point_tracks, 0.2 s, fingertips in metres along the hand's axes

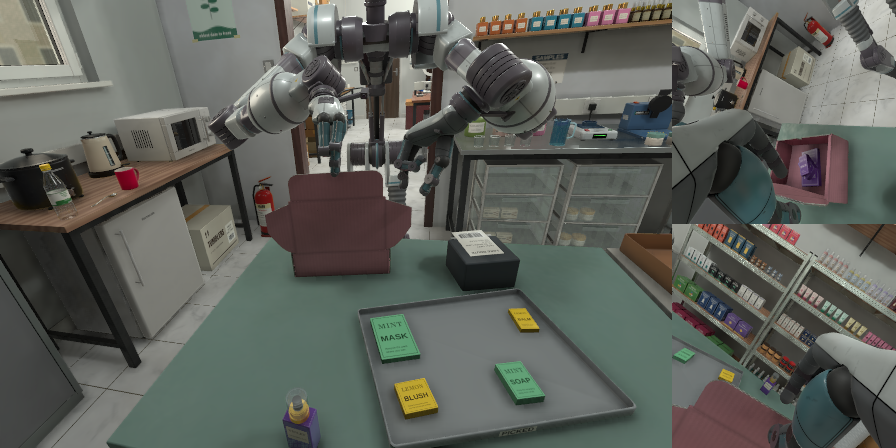R -3 -120 689, 5 99 9, -5 9 -99, 16, tips 21 33 153, 23 83 155, 9 54 93. L 175 -90 716, -26 95 18, 65 31 -70, 20, tips 21 -30 154, 23 -86 155, 9 -55 93. Base. Camera 479, -7 -89 -45
0: (330.6, 109.4, 0.678)
1: (334.1, 167.7, 0.707)
2: (333.1, 166.4, 0.672)
3 thumb: (0.021, 0.033, 0.153)
4 index: (0.023, 0.083, 0.155)
5 middle: (0.009, 0.054, 0.093)
10: (430.4, 128.6, 0.695)
11: (421.1, 184.7, 0.702)
12: (406.3, 180.7, 0.730)
13 thumb: (0.021, -0.030, 0.154)
14 index: (0.023, -0.086, 0.155)
15 middle: (0.009, -0.055, 0.093)
base: (0.000, 0.000, 0.000)

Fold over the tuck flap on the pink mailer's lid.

0: (331.0, 118.7, 0.688)
1: (334.4, 175.8, 0.716)
2: (333.5, 174.9, 0.681)
4 index: (0.023, 0.082, 0.155)
5 middle: (0.009, 0.055, 0.093)
10: (430.3, 128.5, 0.695)
11: (421.0, 184.6, 0.702)
12: (406.2, 180.6, 0.730)
13 thumb: (0.022, -0.031, 0.153)
14 index: (0.022, -0.087, 0.155)
